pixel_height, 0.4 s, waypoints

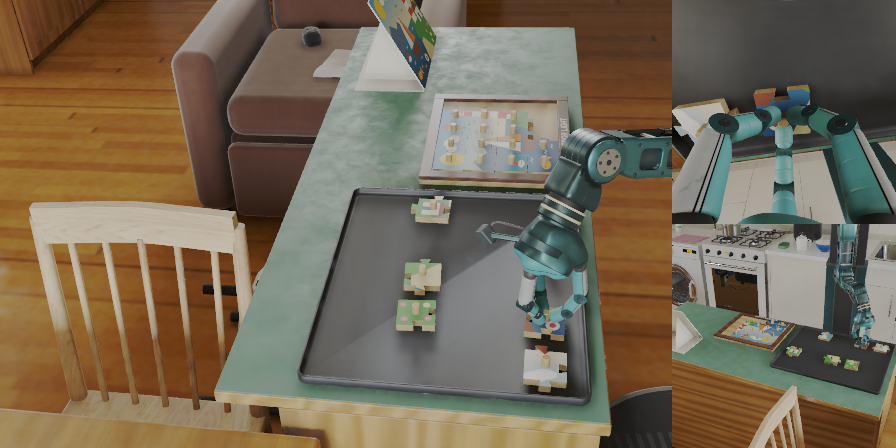R 242 846 960, 0 100 0, 79 0 62, 8, tips 0 -12 152, 10 6 152, -11 6 151. Base. Camera 879, -4 57 82, 100 7 0

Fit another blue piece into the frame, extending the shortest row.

R544298054500500500492t500506498i491495496m508496496 B500500500
